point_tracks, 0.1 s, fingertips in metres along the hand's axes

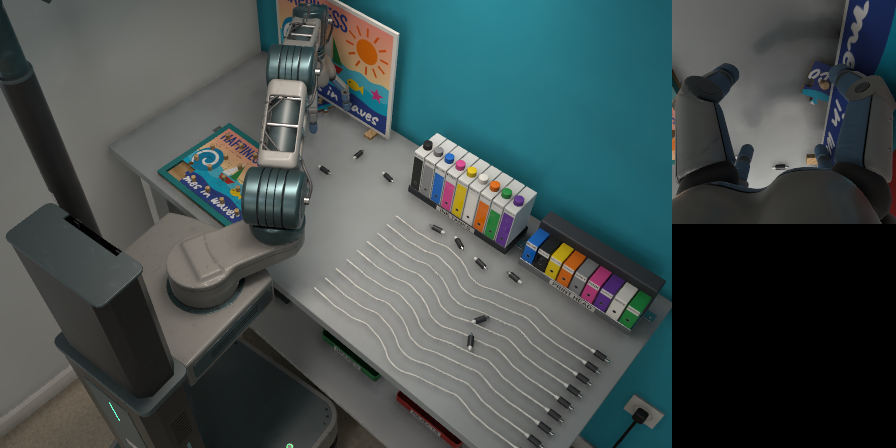R -57 -311 1817, -1 63 77, 100 1 1, 150, tips 0 -84 157, 84 0 157, 0 84 157, -84 0 157. Base. Camera 1270, 1 -63 -77
0: (312.5, 67.2, 1.724)
1: (280.8, 103.9, 1.817)
2: (345.7, 104.5, 1.818)
3 thumb: (0.000, -0.084, 0.157)
4 index: (0.084, 0.000, 0.157)
5 middle: (0.000, 0.084, 0.157)
6 ring: (-0.084, 0.000, 0.157)
base: (0.000, 0.000, 0.000)

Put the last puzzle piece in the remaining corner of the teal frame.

0: (312.6, 69.5, 1.730)
1: (281.0, 105.9, 1.822)
2: (345.6, 106.6, 1.823)
3 thumb: (0.000, -0.085, 0.157)
4 index: (0.084, 0.000, 0.158)
5 middle: (0.000, 0.084, 0.158)
6 ring: (-0.085, 0.000, 0.158)
